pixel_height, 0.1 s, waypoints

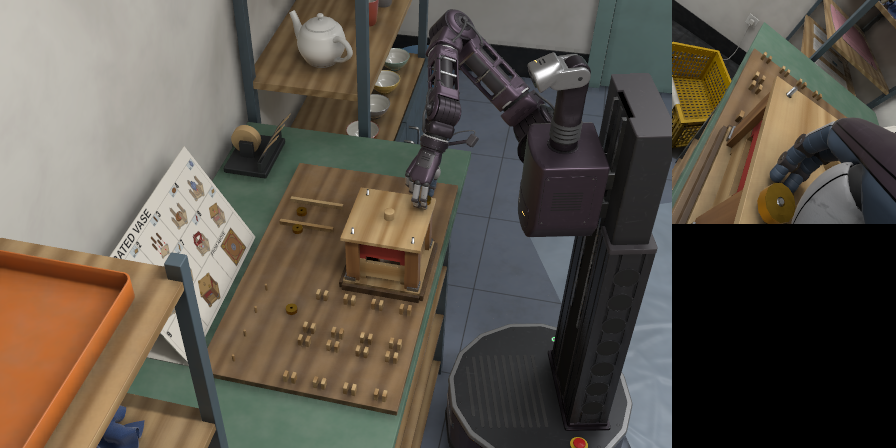R 156 1281 1504, 0 100 1, -53 1 -85, 32, tips 13 17 104, 20 61 105, 5 62 105, -8 34 55, -18 33 50. Base. Camera 1468, -3 67 74, 100 4 0

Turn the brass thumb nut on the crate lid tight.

R425198187499447499499t500501500i500500500m500500500r500500500l500500500 B500500500
